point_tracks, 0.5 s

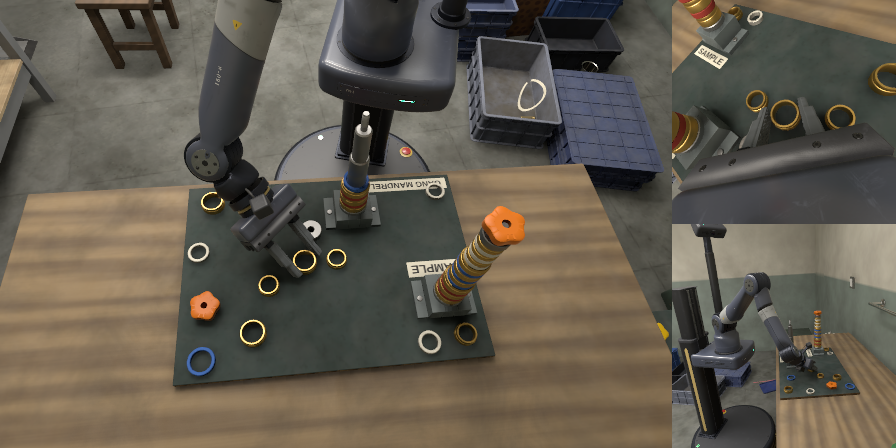R -53 60 691, 57 74 37, -62 68 -40, 41. Base. Camera 674, 4 -47 -88
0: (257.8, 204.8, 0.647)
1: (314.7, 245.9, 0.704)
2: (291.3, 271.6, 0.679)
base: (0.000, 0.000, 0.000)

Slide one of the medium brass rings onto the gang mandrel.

0: (253.5, 156.3, 0.578)
1: (315.3, 207.2, 0.634)
2: (294.4, 230.0, 0.613)
